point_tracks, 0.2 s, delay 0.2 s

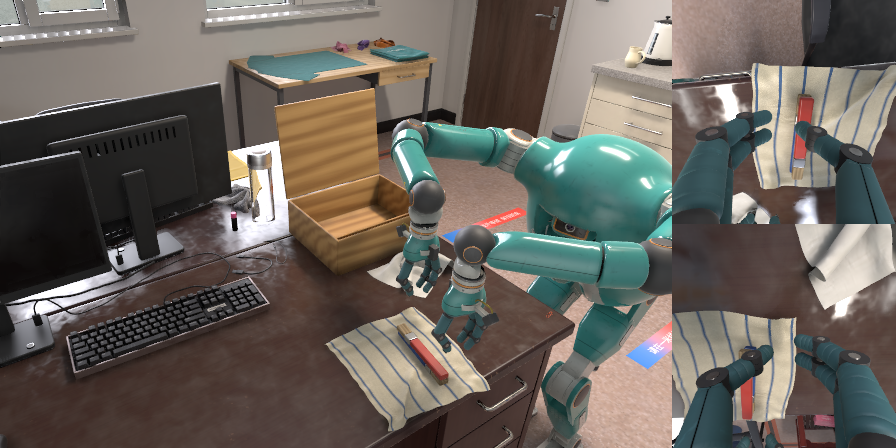R 187 146 1180, -1 86 51, 83 -28 49, 22, tips 0 -20 145, 12 19 146, -12 19 146. L 242 239 1028, -2 86 51, -90 20 -38, 25, tips 0 21 145, 12 -21 146, -12 -21 146. Base. Camera 810, 1 -86 -51
0: (420.9, 242.5, 1.119)
1: (408.8, 289.3, 1.170)
2: (422.6, 283.1, 1.191)
3: (0.000, -0.020, 0.145)
4: (0.012, 0.019, 0.146)
5: (-0.012, 0.019, 0.146)
10: (463.9, 294.7, 0.967)
11: (445.8, 345.1, 1.020)
12: (464.1, 338.6, 1.037)
13: (0.000, 0.021, 0.145)
14: (0.012, -0.021, 0.146)
15: (-0.012, -0.021, 0.146)
base: (0.000, 0.000, 0.000)

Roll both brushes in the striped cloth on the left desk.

0: (421.4, 246.5, 1.122)
1: (409.4, 293.0, 1.172)
2: (423.1, 286.7, 1.193)
3: (0.000, -0.021, 0.146)
4: (0.012, 0.020, 0.147)
5: (-0.012, 0.020, 0.147)
10: (481.6, 298.7, 0.963)
11: (465.2, 348.4, 1.017)
12: (478.3, 343.3, 1.030)
13: (0.000, 0.016, 0.145)
14: (0.012, -0.017, 0.146)
15: (-0.012, -0.017, 0.146)
